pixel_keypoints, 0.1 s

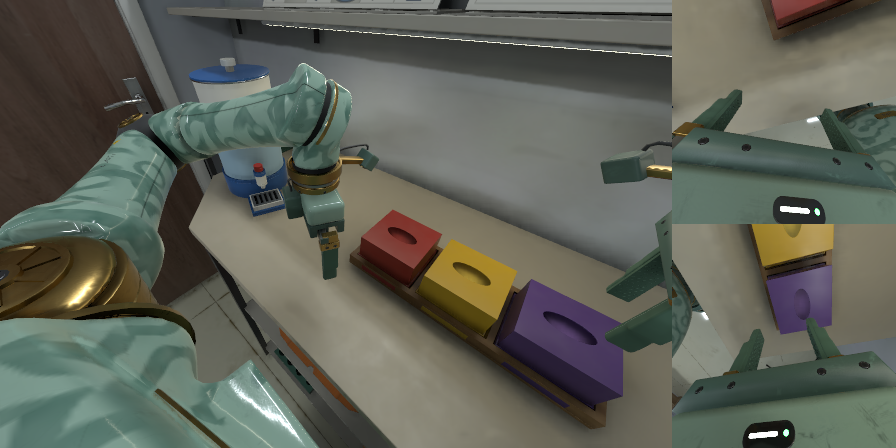R 306 92 251, 0 73 68, 65 -51 56, 60. L -28 33 402, 0 74 67, 30 64 -70, 110. Base. Head 42 43. Camera 413, 0 -73 -68

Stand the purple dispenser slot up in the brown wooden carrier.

done
